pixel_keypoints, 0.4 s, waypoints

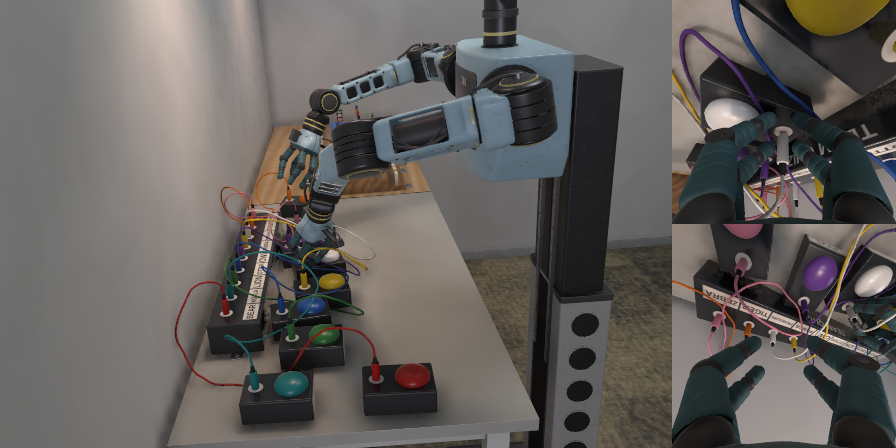R -117 -119 1619, -40 92 6, 51 28 -82, 45, tips 19 -31 131, 19 31 131, -19 30 131, -19 -30 131. L -68 78 1497, -21 73 65, -75 30 -58, 16, tips 18 17 131, 19 -15 131, -19 -18 131, -19 17 131. Base. Camera 705, -8 -92 -38

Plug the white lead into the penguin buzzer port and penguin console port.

R473369500449428502462437498t500500500i500500500m500500500r500500500 L478490504464551500478542503t500500500i500499500m500501500r500500500 B500500500
